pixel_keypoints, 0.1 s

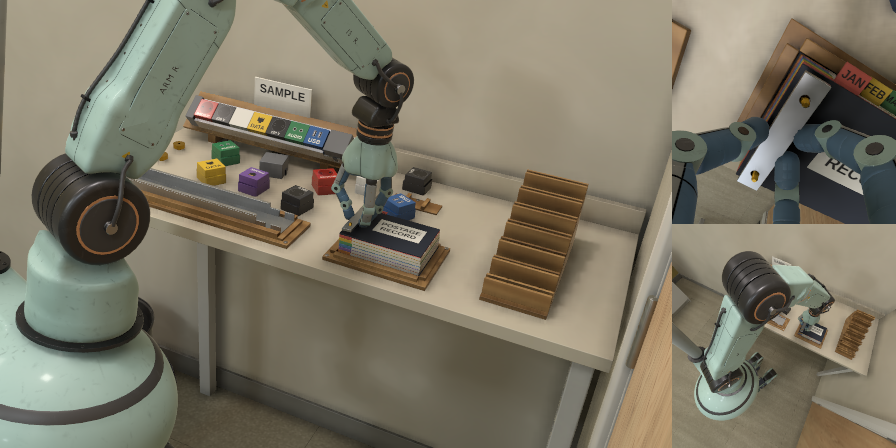R 44 -15 1317, -12 85 50, 90 31 -31, 18, tips 0 -20 147, 12 9 145, -12 10 145. Base. Camera 698, 7 -87 -49

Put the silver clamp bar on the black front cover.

R534395500510479502538494498t500493499i512504501m488504501 B500500500
